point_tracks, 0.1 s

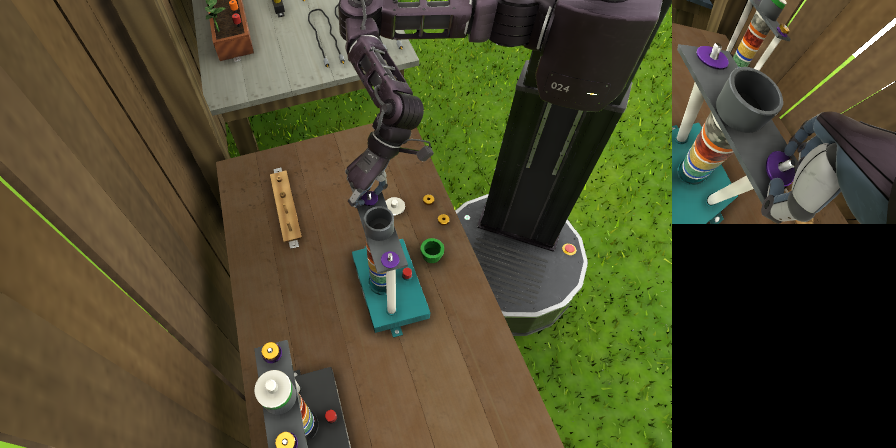R 68 -51 1011, 11 54 83, -80 54 -25, 18, tips 14 18 91, 14 59 91, 5 38 54, -9 35 48, -18 35 44. Base. Camera 1099, -10 -54 -83
0: (364.8, 160.7, 0.911)
1: (375.0, 193.5, 1.015)
2: (360.7, 203.1, 1.006)
3: (0.014, 0.018, 0.091)
4: (0.014, 0.059, 0.091)
5: (0.005, 0.038, 0.054)
6: (-0.009, 0.035, 0.048)
7: (-0.018, 0.035, 0.044)
base: (0.000, 0.000, 0.000)

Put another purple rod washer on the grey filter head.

0: (364.7, 160.9, 0.911)
1: (374.7, 193.9, 1.016)
2: (361.0, 203.1, 1.007)
3: (0.013, 0.018, 0.091)
